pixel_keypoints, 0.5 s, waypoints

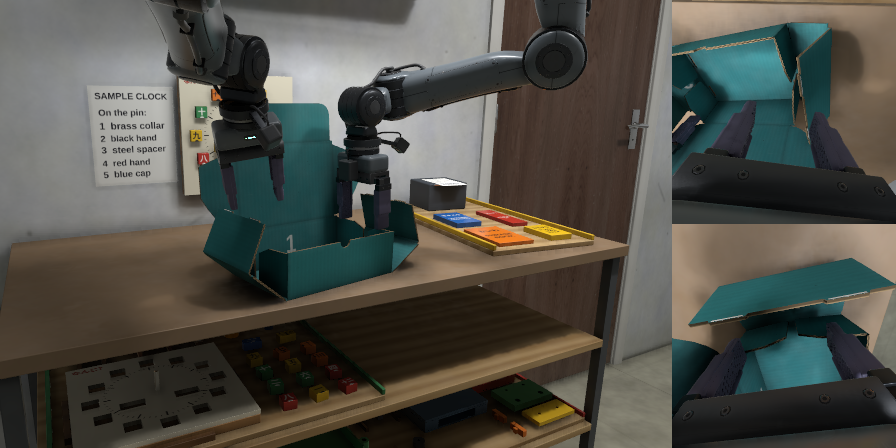R 52 -14 1041, 2 96 27, 63 20 -75, 93. L -125 -46 843, 3 83 56, -94 21 -25, 62. Base. Camera 314, 1 -97 -23

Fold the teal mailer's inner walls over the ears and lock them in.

R525401501509486498546500502 L356379460352491478398454493 B500500500
